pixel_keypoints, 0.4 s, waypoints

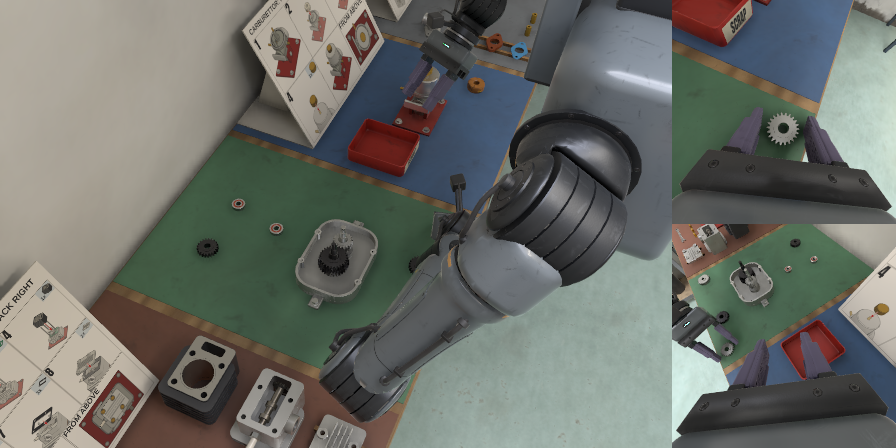R 164 -249 1329, -54 80 26, -66 -60 46, 45. L 235 -2 1342, 10 -11 99, 99 13 -9, 59. Base. Camera 1068, 1 -62 -78

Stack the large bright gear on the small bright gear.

R617231500594322500570298500 L621507499631499500603494498 B500500500
